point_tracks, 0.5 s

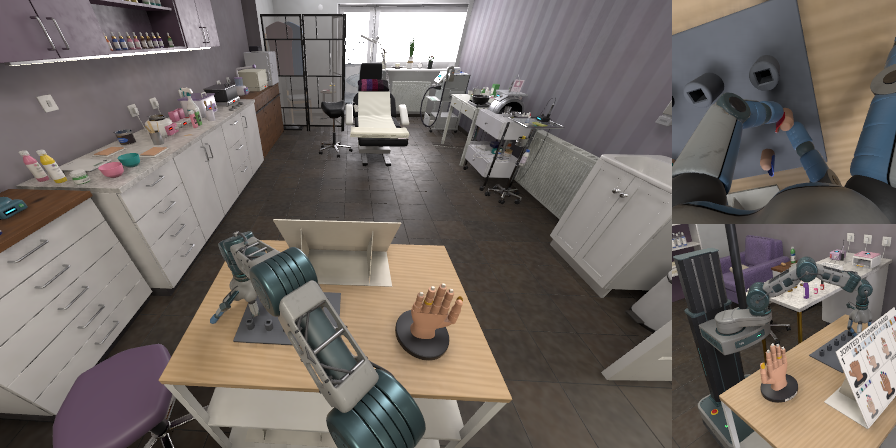R -269 277 842, 0 80 59, -44 -53 72, 12, tips 0 -14 157, 123 0 140, 0 17 157, -122 0 140. Base. Camera 752, 0 -81 -59
0: (246.0, 282.7, 0.770)
1: (254.6, 310.7, 0.830)
2: (252.5, 303.2, 0.853)
3: (0.000, -0.014, 0.157)
4: (0.123, 0.000, 0.140)
5: (0.000, 0.017, 0.157)
6: (-0.122, 0.000, 0.140)
base: (0.000, 0.000, 0.000)

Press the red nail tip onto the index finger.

0: (249.0, 277.2, 0.753)
1: (257.3, 304.8, 0.817)
2: (255.6, 300.1, 0.832)
3: (0.000, 0.012, 0.138)
4: (0.109, 0.000, 0.150)
5: (0.000, -0.023, 0.125)
6: (-0.109, 0.000, 0.150)
